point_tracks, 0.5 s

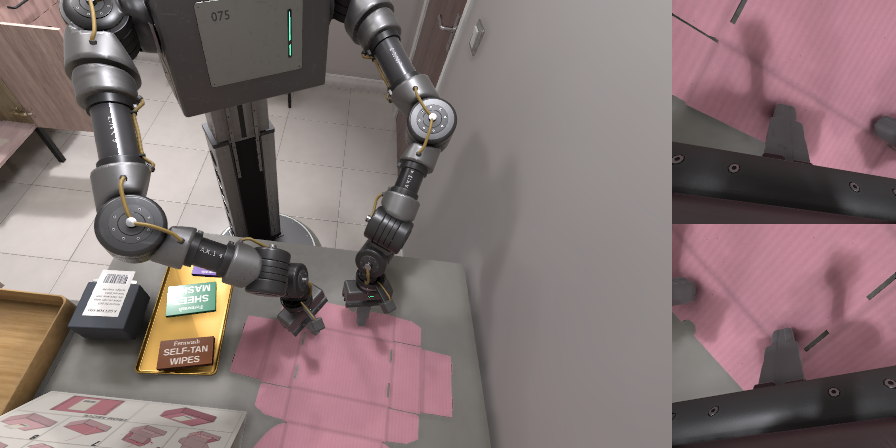R -54 260 865, 23 69 68, -64 64 -43, 0. L 64 244 889, -11 84 54, -97 1 -22, 0. Base. Camera 874, 9 -58 -81
0: (298.5, 301.8, 0.783)
1: (316.1, 325.0, 0.869)
2: (310.6, 331.1, 0.860)
10: (368.0, 284.2, 0.824)
11: (356.6, 319.4, 0.887)
12: (364.1, 318.9, 0.891)
base: (0.000, 0.000, 0.000)

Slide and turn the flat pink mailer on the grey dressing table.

0: (288.3, 294.2, 0.795)
1: (306.5, 316.4, 0.883)
2: (301.4, 322.6, 0.875)
10: (347.7, 259.2, 0.863)
11: (338.7, 294.2, 0.927)
12: (345.9, 293.4, 0.932)
